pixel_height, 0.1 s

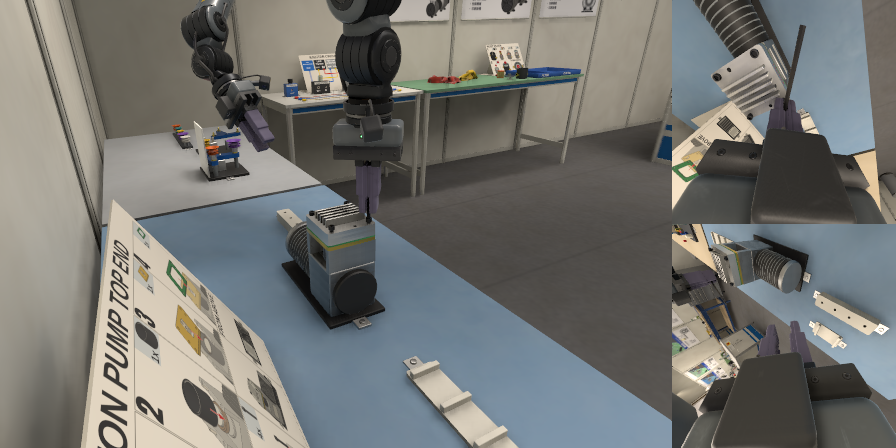R -158 207 880, 53 70 -47, -53 71 47, 20. L 43 241 602, 0 100 0, 98 0 -21, 4. Base. Camera 434, -1 42 91, 100 3 0

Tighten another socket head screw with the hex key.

R262140227 L368202194500557500496 B500500500
